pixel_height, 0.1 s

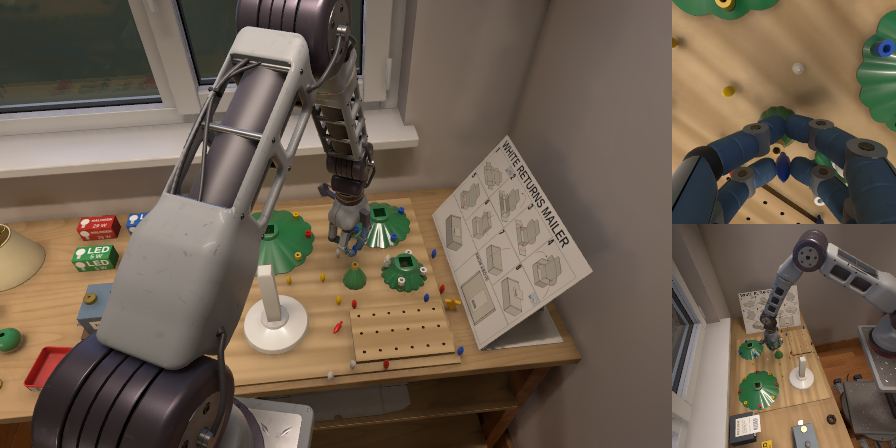R 16 788 683, 0 100 -1, 67 1 74, 0, tips 18 -5 146, 18 7 146, -18 11 147, -18 -13 147. Base. Camera 908, -1 73 69, 100 2 0

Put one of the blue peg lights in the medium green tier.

R348232118500480500500t500502498i500495498m500494498r500507498 B500500500
